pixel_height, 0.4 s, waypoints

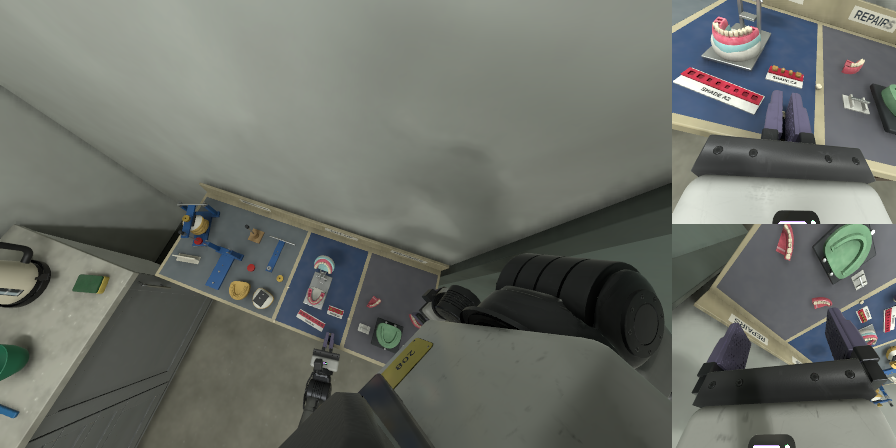R 289 738 6, 0 100 0, -76 0 -65, 94. L -23 933 -98, 19 21 96, 98 0 -20, 8. Base. Camera 961, 0 94 35, 100 0 0

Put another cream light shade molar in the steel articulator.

R428305223 L329335023500500500515 B500500500
